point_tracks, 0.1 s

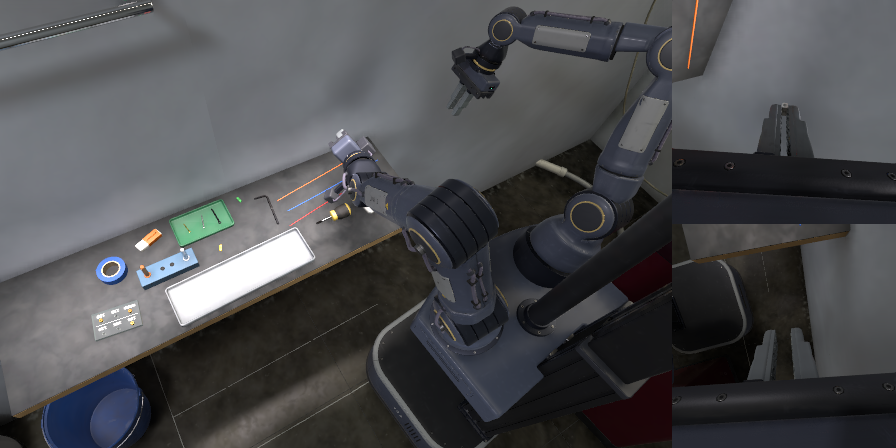R 299 -294 1121, -32 59 75, -43 -79 44, 14. L 17 -203 1037, -23 -61 76, -61 -52 -60, 5. Base. Camera 966, 7 -51 -86
0: (480.1, 66.1, 1.031)
1: (457.2, 111.1, 1.113)
2: (449.9, 102.0, 1.128)
10: (356.1, 162.1, 0.946)
11: (339.0, 132.8, 1.030)
12: (345.6, 139.7, 1.045)
base: (0.000, 0.000, 0.000)

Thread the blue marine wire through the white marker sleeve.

0: (478.4, 65.9, 1.032)
1: (456.5, 110.8, 1.116)
2: (449.2, 101.7, 1.131)
10: (355.0, 162.5, 0.945)
11: (341.7, 128.5, 1.022)
12: (347.4, 136.7, 1.040)
